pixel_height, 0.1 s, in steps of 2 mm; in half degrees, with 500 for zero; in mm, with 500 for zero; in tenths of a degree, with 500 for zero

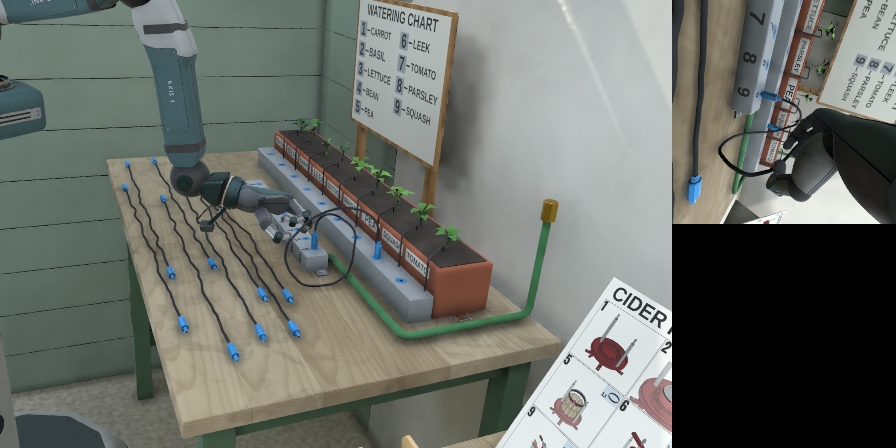R -37 505 1119, 65 45 -61, 73 -14 67, 10, tips 17 29 106, 17 65 108, 6 43 74. Base. Camera 1427, 2 39 92, 100 -6 0

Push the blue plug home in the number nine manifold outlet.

R287224463497492504499t500500500i500500500m500500500 B500500500
